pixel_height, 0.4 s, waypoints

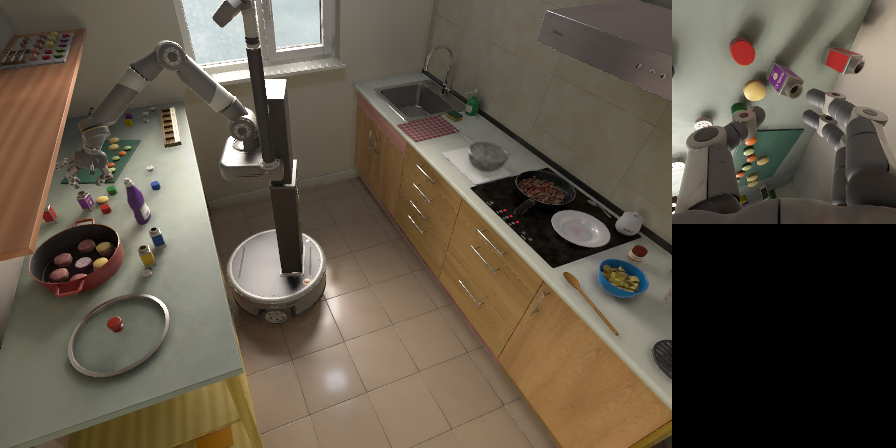R -1033 983 1309, -48 88 2, -82 -44 -38, 51, tips 0 -38 176, 30 37 178, 0 36 178, -30 125 157. Base. Camera 1122, 0 68 73, 100 0 0

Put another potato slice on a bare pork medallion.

R090180122465539486505t500497500i500502500m500502500r500500500 B500500500
